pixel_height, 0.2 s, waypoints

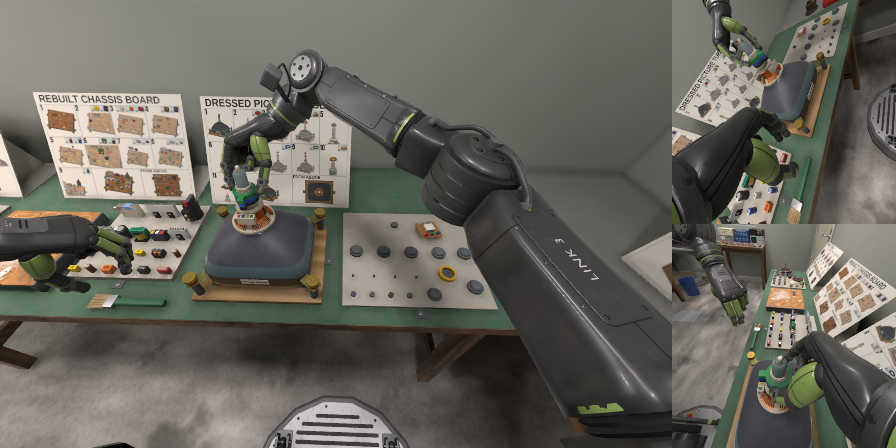R -172 299 375, -15 85 -51, -96 0 29, 25, tips 15 18 124, 15 72 126, 6 44 68, -10 42 60, -21 40 54. L -377 356 216, -1 100 1, -73 0 -68, 41, tips 15 -19 124, 24 -75 125, 7 -75 125, -10 -40 66, -22 -40 59. Base. Head 2 47. Camera 525, 0 73 68, 100 0 0

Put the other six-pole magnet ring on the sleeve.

R244185225500500500485t500504500i500497500m500500500r500500500l500500500 L101274169t500500500i500500500m500500500r500500500l500500500 B500500500
